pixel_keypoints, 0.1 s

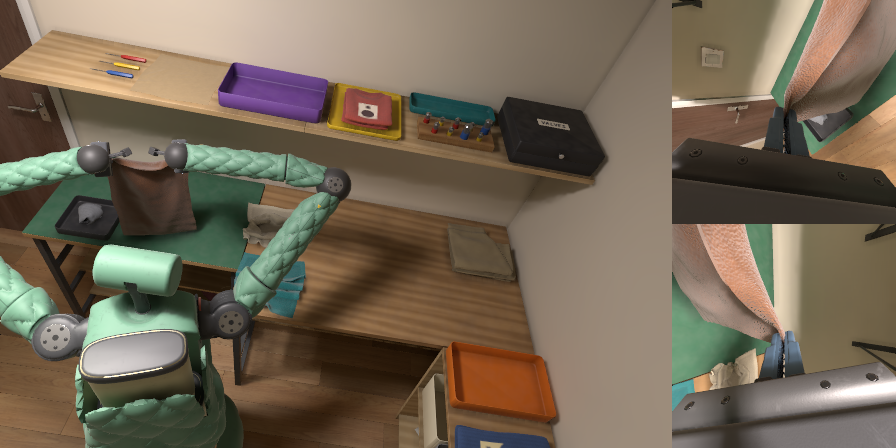R -555 -243 1593, -28 -14 95, -4 -99 -15, 4. L -788 -223 1527, -28 -13 95, 5 99 15, 4. Base. Camera 1547, 15 -67 -73

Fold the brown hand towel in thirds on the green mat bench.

R345398500347401499347395500 L265402500274406499273399500 B500500500
